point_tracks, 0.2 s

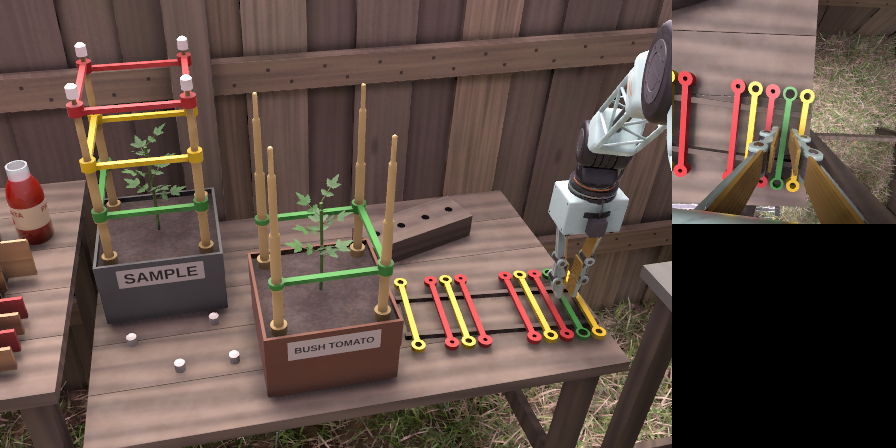R 489 129 1453, -1 81 58, 99 -6 10, 21. Base. Camera 1000, 1 -81 -58
0: (577.2, 238.6, 1.383)
1: (555.6, 284.3, 1.451)
2: (574.0, 283.1, 1.455)
base: (0.000, 0.000, 0.000)

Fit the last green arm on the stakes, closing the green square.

0: (575.3, 245.9, 1.393)
1: (553.9, 290.9, 1.461)
2: (572.2, 289.7, 1.465)
